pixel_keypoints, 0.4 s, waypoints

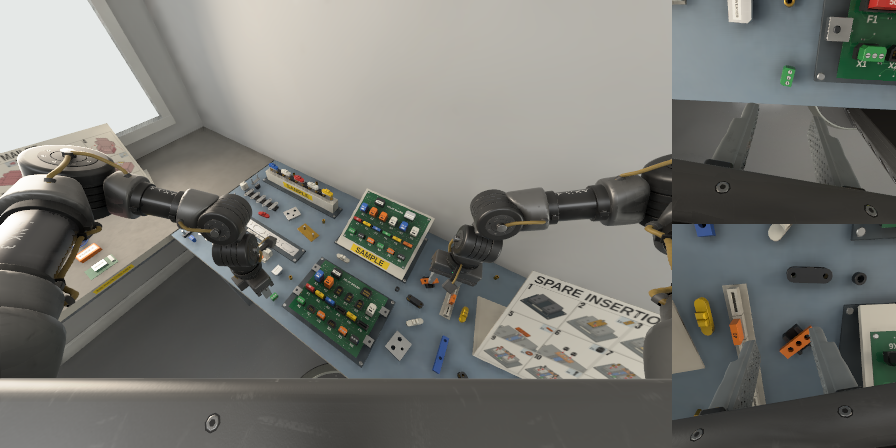R 308 172 655, 0 62 78, -91 -32 25, 45. L -214 183 646, 0 61 79, 71 55 -43, 45. Base. Head 0 52. Camera 739, 0 -62 -79

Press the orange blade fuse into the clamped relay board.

R629549513622587508600572515 L413565500432604500419582500 B501500500 E501500
